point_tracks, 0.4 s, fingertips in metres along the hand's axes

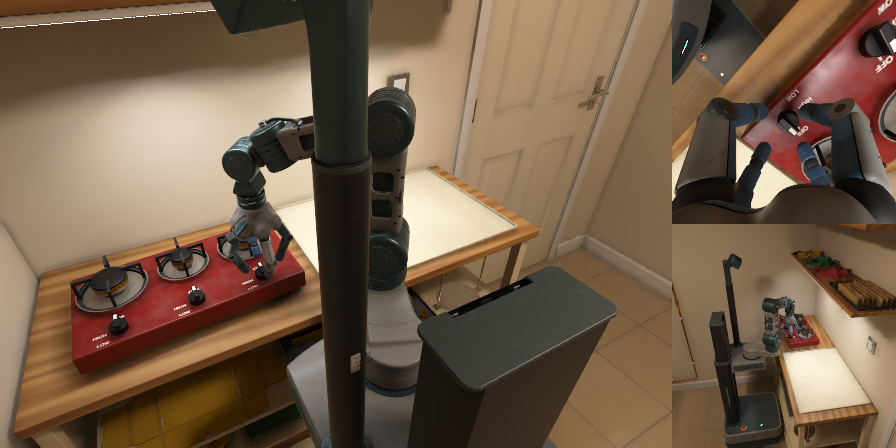R -172 86 930, 3 82 57, -48 -49 73, 62, tips 0 -41 158, 41 0 158, 0 40 158, -40 0 158. Base. Camera 711, -3 -82 -57
0: (254.1, 217.1, 0.861)
1: (267.6, 269.7, 0.900)
2: (255.5, 250.1, 0.960)
3 thumb: (0.000, -0.041, 0.158)
4 index: (0.041, 0.000, 0.158)
5 middle: (0.000, 0.040, 0.158)
6 ring: (-0.040, 0.000, 0.158)
base: (0.000, 0.000, 0.000)

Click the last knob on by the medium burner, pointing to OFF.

0: (259.1, 206.0, 0.773)
1: (275.2, 266.6, 0.807)
2: (259.2, 242.0, 0.876)
3 thumb: (0.000, -0.047, 0.158)
4 index: (0.047, 0.000, 0.158)
5 middle: (0.000, 0.047, 0.157)
6 ring: (-0.047, 0.000, 0.158)
